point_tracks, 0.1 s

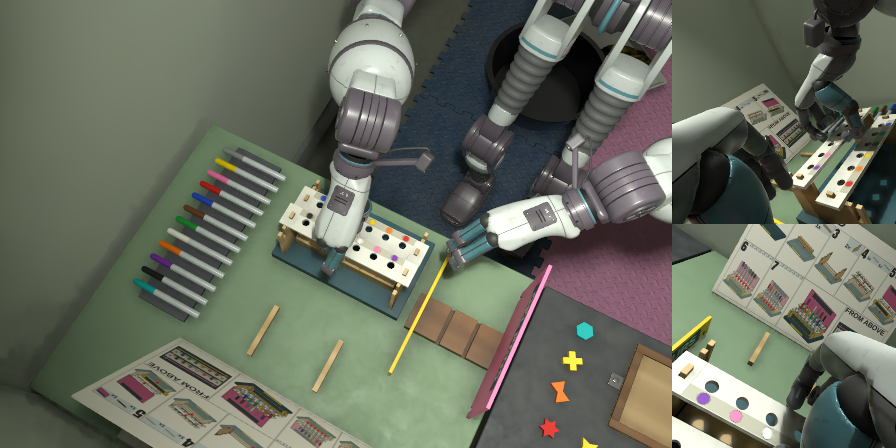R 17 35 1112, 4 38 93, -50 81 -31, 24, tips 24 27 134, 25 87 135, 8 56 78. L 222 39 1055, -43 40 81, 83 -19 53, 40, tips 21 -28 153, 30 -88 155, 6 -88 154. Camera 1147, -1 -37 -93
0: (342.8, 216.2, 1.001)
1: (351.1, 232.7, 1.119)
2: (338.6, 253.6, 1.105)
3: (0.024, 0.027, 0.134)
4: (0.025, 0.087, 0.135)
5: (0.008, 0.056, 0.078)
10: (518.7, 216.8, 0.958)
11: (483.3, 243.2, 1.071)
12: (457.1, 250.9, 1.039)
13: (0.021, -0.028, 0.153)
14: (0.030, -0.088, 0.155)
15: (0.006, -0.088, 0.154)

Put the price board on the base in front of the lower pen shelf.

0: (342.8, 215.9, 1.000)
1: (352.0, 231.1, 1.119)
2: (337.7, 254.9, 1.104)
3: (0.024, 0.023, 0.134)
4: (0.024, 0.092, 0.135)
5: (0.008, 0.055, 0.084)
10: (518.7, 216.9, 0.958)
11: (483.3, 243.2, 1.071)
12: (457.1, 250.9, 1.039)
13: (0.021, -0.027, 0.153)
